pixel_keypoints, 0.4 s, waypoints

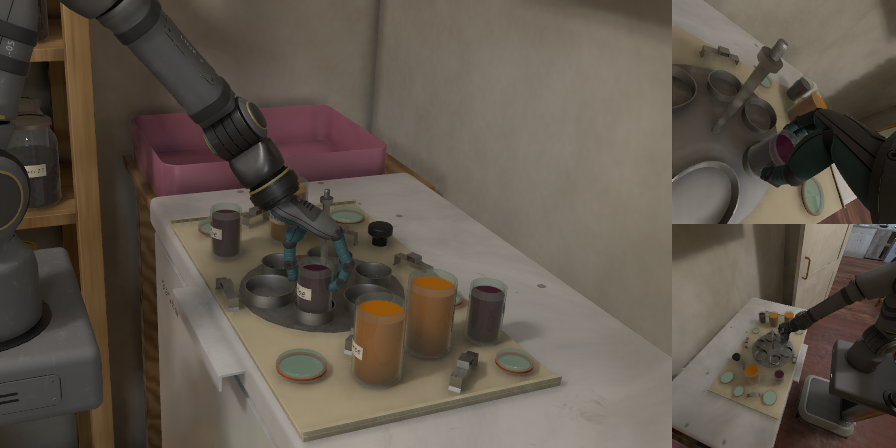R -27 68 1111, -5 92 39, 97 14 -20, 44, tips 13 11 104, 18 68 105, 3 66 105. Base. Camera 562, 5 -92 -39

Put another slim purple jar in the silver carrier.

R510387476475516478536530475t500492500i500507500m501509500 B500500500
